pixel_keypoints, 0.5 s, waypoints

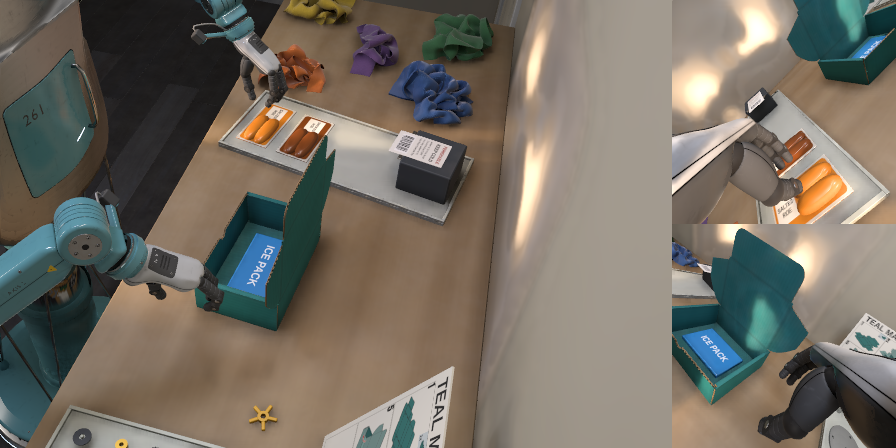R -231 110 1091, -5 53 85, 99 11 -1, 59, tips 15 9 124, 21 84 126, 4 84 125. L -161 -272 1531, -9 72 68, -91 -34 24, 26, tips 15 -26 124, 21 -67 126, 4 -67 125. Base. Camera 1883, 7 -69 -72

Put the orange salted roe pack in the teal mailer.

R338549500322601500376610500t500500500i500500500m500500500 L427259518408321520444340513t500520500i500481500m500480501
